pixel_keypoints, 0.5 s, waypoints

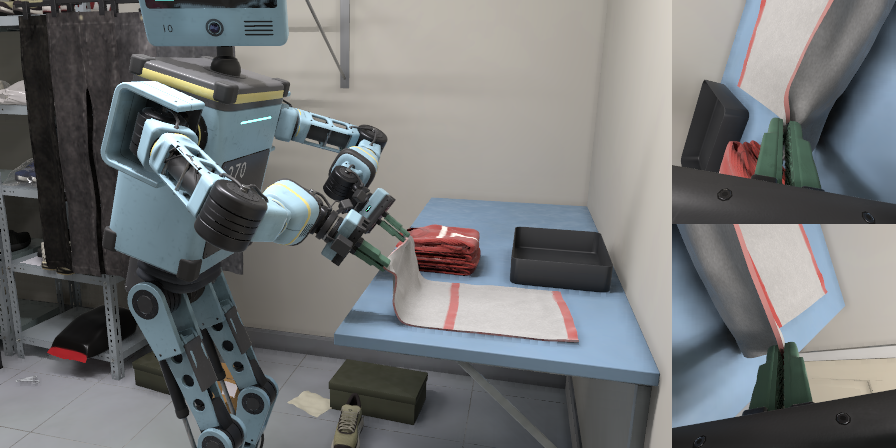R 99 84 1322, 82 56 3, 50 -70 -51, 3. L 167 28 1541, 75 63 -20, -60 77 20, 5. Base. Camera 1361, 0 -97 -25

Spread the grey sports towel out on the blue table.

R476545525520594521526580519 L509503516546547516549539517 B500500500
